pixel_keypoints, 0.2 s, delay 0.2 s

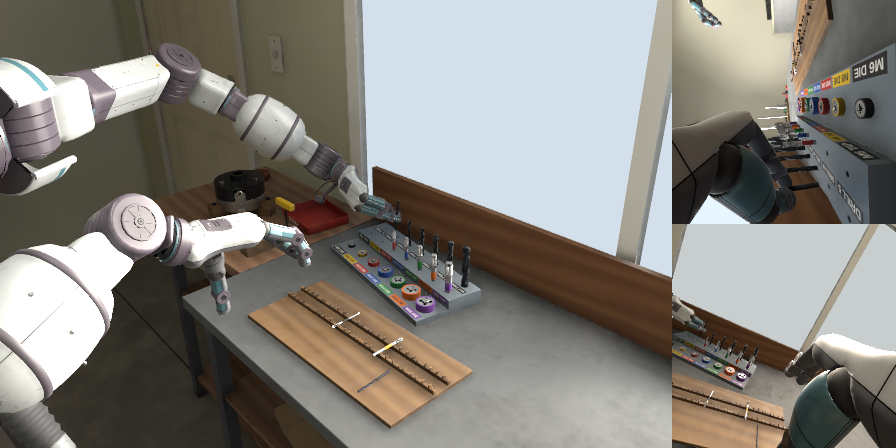R -119 86 996, 31 68 66, 81 -56 19, 119, tips 21 -14 152, 30 130 154, 6 130 154. L 148 -22 1604, 90 44 7, 5 -27 96, 0, tips 22 -47 152, 25 -68 155, 9 -56 79. Base. Camera 790, -5 -90 -44

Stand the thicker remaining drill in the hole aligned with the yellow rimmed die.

R392503500t500500500i500500500m500500500 L515461508557487502557491502t502488496i502513495m500500500 B500500500
